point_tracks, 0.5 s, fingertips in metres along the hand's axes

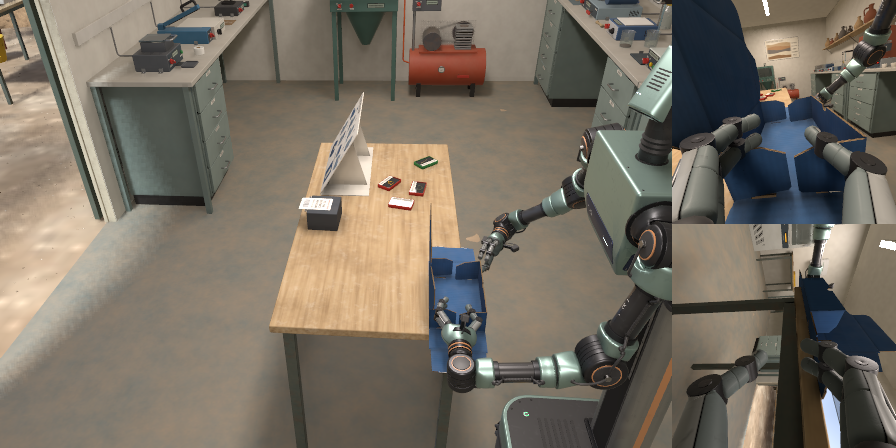R 502 132 1916, -52 55 -66, -7 -79 -61, 36, tips 0 -27 145, 12 26 147, -12 26 146. L 334 228 1552, 13 -57 81, 98 18 -3, 47, tips 0 32 145, 12 -34 147, -12 -32 146. Base. Camera 1955, -4 -83 -56
0: (494.4, 241.9, 1.995)
1: (481.9, 268.1, 1.933)
2: (483.4, 255.7, 1.899)
3 thumb: (0.000, -0.027, 0.145)
4 index: (0.012, 0.026, 0.147)
5 middle: (-0.012, 0.026, 0.146)
10: (458.2, 337.7, 1.454)
11: (468.4, 308.1, 1.551)
12: (444.2, 303.5, 1.553)
13 thumb: (0.000, 0.032, 0.145)
14 index: (0.012, -0.034, 0.147)
15 middle: (-0.012, -0.032, 0.146)
base: (0.000, 0.000, 0.000)

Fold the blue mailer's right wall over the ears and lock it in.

0: (480.4, 242.9, 2.005)
1: (467.6, 269.1, 1.943)
2: (468.8, 256.7, 1.909)
5 middle: (-0.012, 0.026, 0.147)
10: (458.0, 340.4, 1.458)
11: (468.9, 310.8, 1.554)
12: (443.2, 306.2, 1.557)
13 thumb: (0.000, 0.034, 0.146)
15 middle: (-0.012, -0.034, 0.147)
